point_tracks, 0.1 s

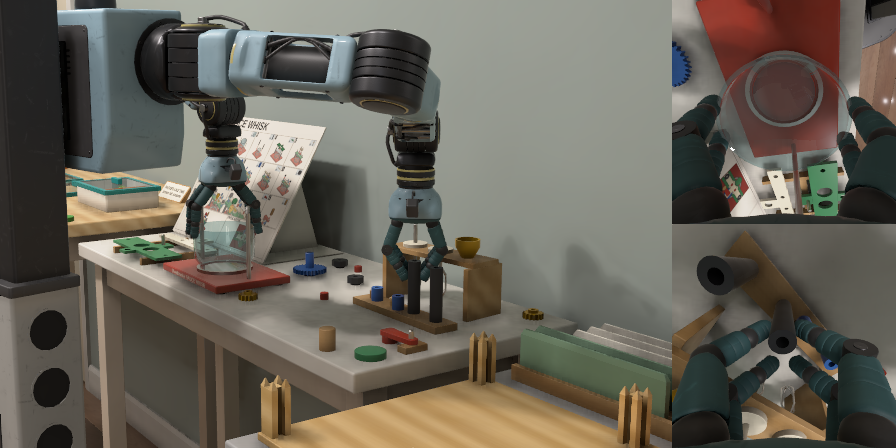R 124 73 1561, 0 98 18, -99 -2 13, 16, tips 19 -17 131, 19 15 131, -19 12 130, -19 -12 130. L -207 6 1821, 0 98 18, -92 7 -38, 104, tips 18 60 131, 19 -60 132, -19 -60 132, -19 59 131. Base. Camera 430, 0 -98 -18
0: (414.6, 193.9, 1.539)
1: (424.8, 269.1, 1.558)
2: (402.3, 268.5, 1.563)
3: (0.019, -0.017, 0.131)
4: (0.019, 0.015, 0.131)
5: (-0.019, 0.012, 0.130)
6: (-0.019, -0.012, 0.130)
10: (221.4, 161.5, 1.799)
11: (190.0, 228.6, 1.797)
12: (254.9, 223.6, 1.844)
13: (0.018, 0.060, 0.131)
14: (0.019, -0.060, 0.132)
15: (-0.019, -0.060, 0.132)
16: (-0.019, 0.059, 0.131)
base: (0.000, 0.000, 0.000)

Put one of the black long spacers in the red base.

0: (414.7, 193.5, 1.539)
1: (420.2, 268.5, 1.559)
2: (407.2, 268.2, 1.562)
3: (0.019, -0.008, 0.128)
4: (0.019, 0.002, 0.125)
5: (-0.019, 0.002, 0.126)
6: (-0.019, -0.002, 0.126)
10: (221.5, 162.0, 1.799)
11: (193.9, 228.6, 1.800)
12: (251.0, 224.5, 1.842)
13: (0.017, 0.047, 0.134)
14: (0.020, -0.040, 0.135)
15: (-0.018, -0.040, 0.135)
16: (-0.018, 0.043, 0.134)
